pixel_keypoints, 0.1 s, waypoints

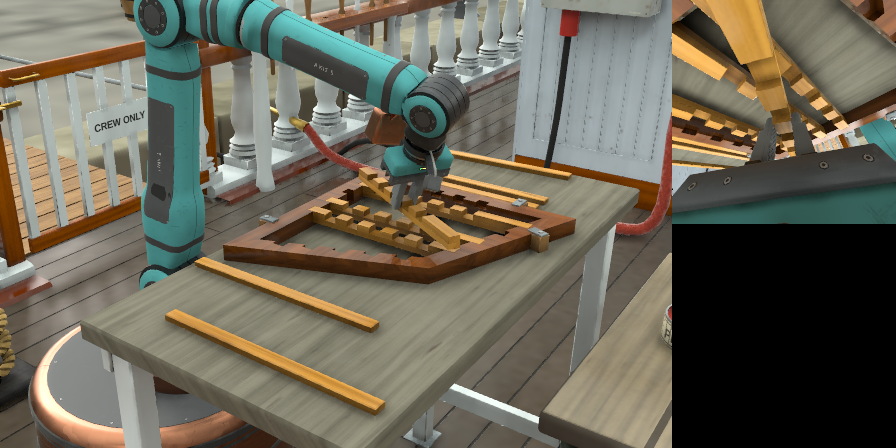R 123 -43 1422, -17 65 75, -92 16 -35, 21. Camera 625, -1 -91 -41

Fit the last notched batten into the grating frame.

R608375545586444536575451533
